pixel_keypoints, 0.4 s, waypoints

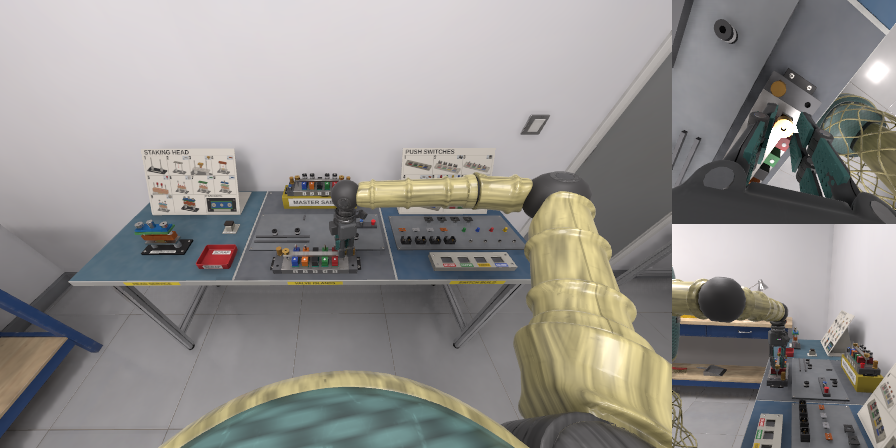R 28 88 795, 0 74 68, 28 65 -71, 28. Head -10 42. Camera 680, 0 -74 -67

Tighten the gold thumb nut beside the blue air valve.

R499487471495521471503533477
